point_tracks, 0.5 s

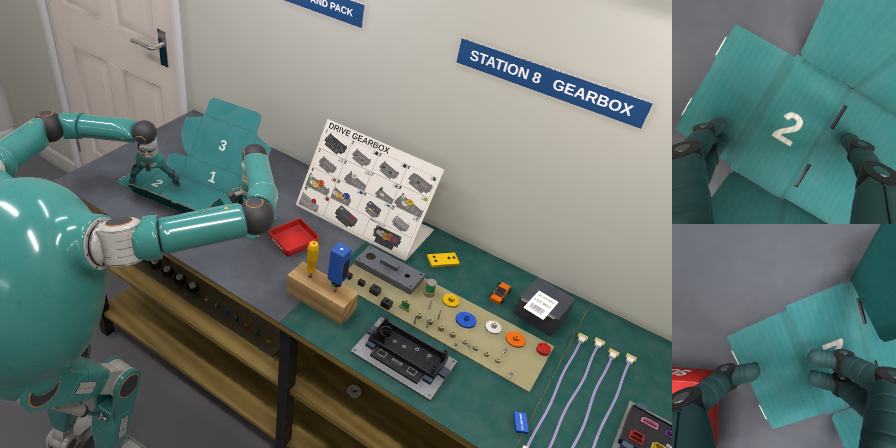R -276 -13 1916, -17 79 59, -70 -52 49, 45, tips 0 -32 129, 12 30 131, -12 31 130. L -602 -142 2034, -11 57 81, 99 6 9, 126, tips 0 72 145, 12 -71 147, -12 -71 147. Base. Camera 1273, 9 -76 -64
0: (250.4, 187.2, 1.845)
1: (253.6, 224.1, 1.900)
2: (240.5, 213.4, 1.932)
3: (0.000, -0.032, 0.129)
4: (0.012, 0.030, 0.131)
5: (-0.012, 0.031, 0.130)
10: (148.9, 156.3, 1.937)
11: (176.2, 181.7, 2.040)
12: (131.5, 178.7, 2.027)
13: (0.000, 0.072, 0.145)
14: (0.012, -0.071, 0.147)
15: (-0.012, -0.071, 0.147)
base: (0.000, 0.000, 0.000)

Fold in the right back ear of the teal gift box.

0: (261.1, 185.0, 1.860)
1: (256.1, 221.2, 1.914)
2: (256.8, 207.5, 1.962)
3: (0.000, -0.031, 0.130)
5: (-0.012, 0.030, 0.131)
10: (148.9, 160.2, 1.946)
11: (173.5, 185.5, 2.049)
12: (133.5, 182.5, 2.037)
13: (0.000, 0.057, 0.150)
14: (0.012, -0.070, 0.147)
15: (-0.012, -0.047, 0.151)
